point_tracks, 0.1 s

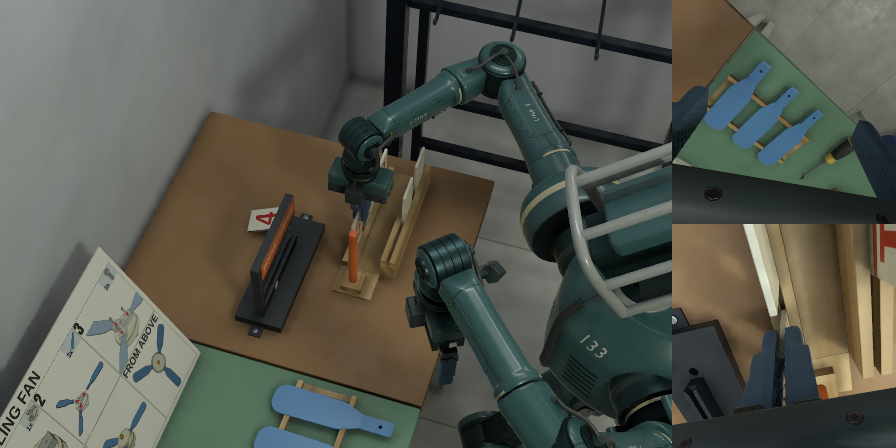R 46 -21 2104, 2 61 79, 95 25 -21, 4. L 146 174 1649, 1 60 80, 20 78 -59, 110. Base. Camera 2571, -1 -60 -80
0: (359.7, 170.8, 2.008)
1: (353.6, 210.3, 2.106)
2: (365.9, 213.5, 2.101)
10: (439.0, 296.6, 1.553)
11: (445.2, 379.6, 1.611)
12: (423.0, 305.1, 1.688)
base: (0.000, 0.000, 0.000)

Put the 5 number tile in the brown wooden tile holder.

0: (359.7, 174.7, 2.017)
1: (354.6, 214.2, 2.115)
2: (364.7, 216.8, 2.110)
10: (438.9, 296.7, 1.553)
11: (445.2, 379.6, 1.611)
12: (423.0, 305.2, 1.688)
